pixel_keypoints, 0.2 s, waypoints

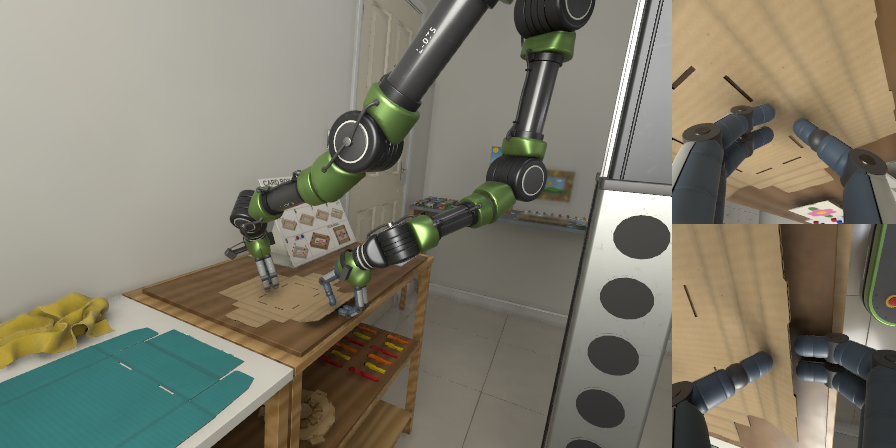R 3 204 914, -33 87 36, 80 46 -39, 17, tips 0 -18 130, 12 16 131, -12 16 130. L -176 154 1009, 20 91 36, -33 -29 90, 16, tips 0 17 146, 12 -16 147, -12 -16 147. Base. Camera 1195, 6 -97 -22

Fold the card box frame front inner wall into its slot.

R510562510493622503503631505t500500501i500499500m500500500 L422532499433585504436597497t500500500i500495504m500500500 B500500500
